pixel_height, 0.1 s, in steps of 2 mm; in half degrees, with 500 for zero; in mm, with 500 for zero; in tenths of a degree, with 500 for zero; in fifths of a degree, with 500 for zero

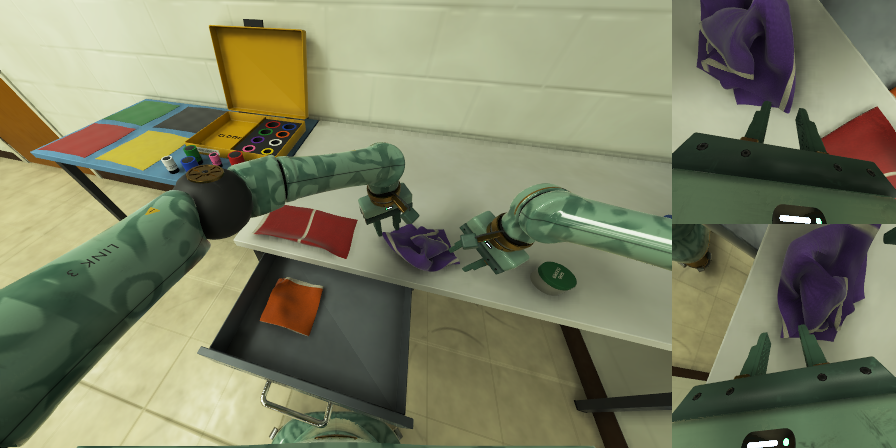R 296 447 288, -13 96 24, -44 -27 85, 40. L 134 445 377, 24 97 6, -94 24 -25, 36. Base. Head 0 49. Camera 1299, 0 75 66, 100 0 0

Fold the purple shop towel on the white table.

R460258423501499499500 L387229424500500500500 B500500500 E500500
